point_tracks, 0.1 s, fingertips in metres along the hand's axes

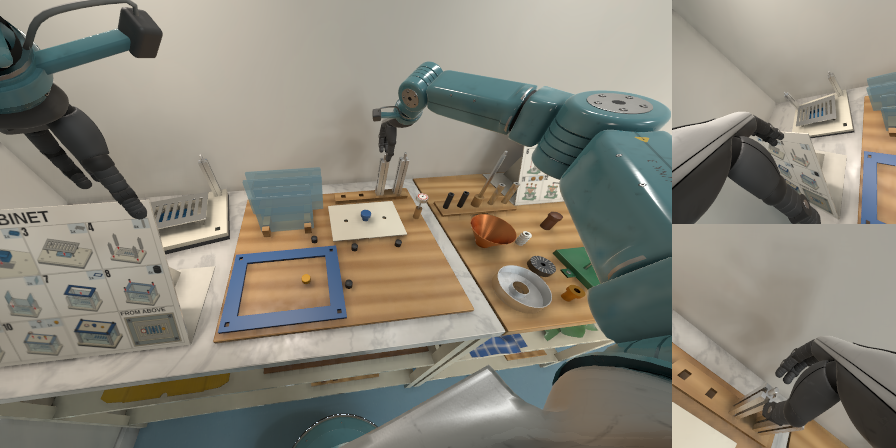R 150 -213 666, 0 70 71, -7 -71 70, 38, tips 15 20 125, 23 73 126, 7 74 125. L -269 -40 268, 0 70 72, 84 39 -38, 96, tips 15 12 123, 21 -106 124, 4 -106 125. Base. Head -22 46. Camera 507, 0 -70 -72
0: (392.8, 108.5, 0.580)
1: (387.6, 156.4, 0.645)
2: (383.2, 146.8, 0.686)
3 thumb: (0.015, 0.020, 0.125)
4 index: (0.023, 0.073, 0.126)
5 middle: (0.007, 0.074, 0.125)
10: (3.9, 71.3, 0.182)
11: (133.9, 207.6, 0.246)
12: (89.7, 174.7, 0.290)
13 thumb: (0.015, 0.012, 0.123)
14 index: (0.021, -0.106, 0.124)
15 middle: (0.004, -0.106, 0.125)
base: (0.000, 0.000, 0.000)
head: (-0.381, 0.798)

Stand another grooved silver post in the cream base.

0: (392.8, 110.5, 0.583)
1: (387.6, 158.0, 0.649)
2: (383.2, 148.4, 0.689)
10: (3.5, 71.4, 0.182)
11: (133.7, 207.7, 0.246)
12: (89.5, 174.7, 0.290)
